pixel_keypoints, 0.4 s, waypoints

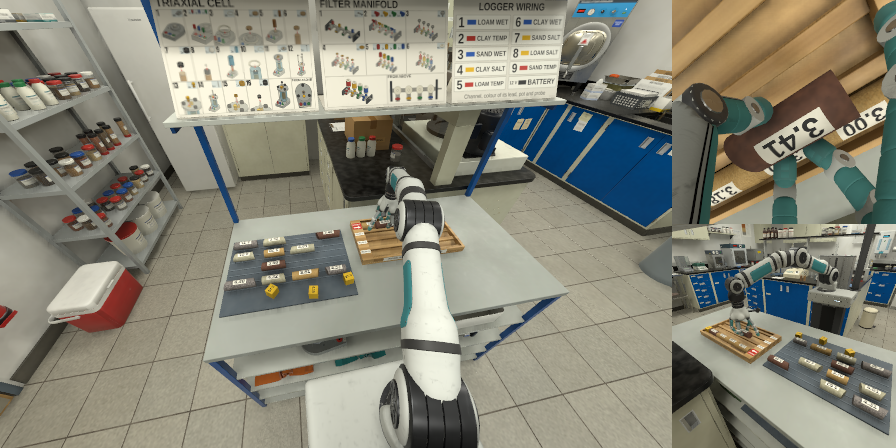R 239 -9 1063, 0 74 68, -17 -67 73, 32, tips 0 -26 146, 89 -29 145, 13 19 145, -13 19 146, -90 -29 145. Base. Camera 1664, 0 -73 -68

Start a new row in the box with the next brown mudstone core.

R553466501550500506547492496t500524486i500500500m498481491r502480491l500500500 B500500500
